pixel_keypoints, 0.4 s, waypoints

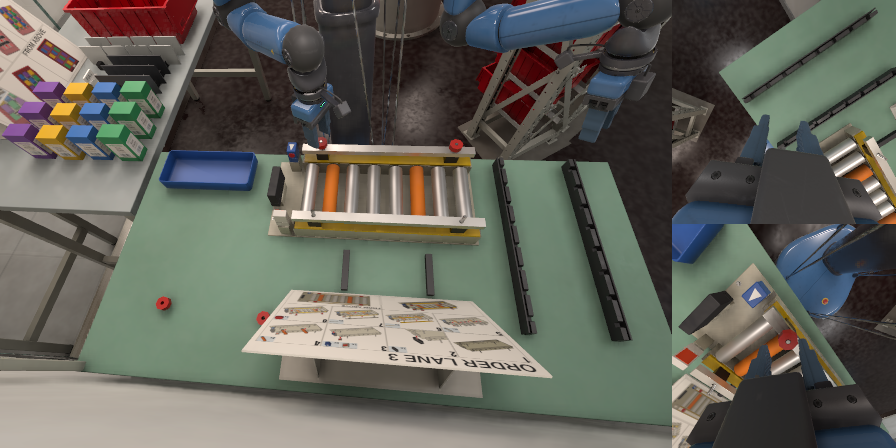R -42 -217 754, 7 44 90, 52 -78 34, 41. L 522 -193 617, 27 62 74, -75 62 -25, 41. Base. Camera 730, -6 -43 -90

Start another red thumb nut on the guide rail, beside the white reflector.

R455343429468424417469387445 L782268500 B500500500
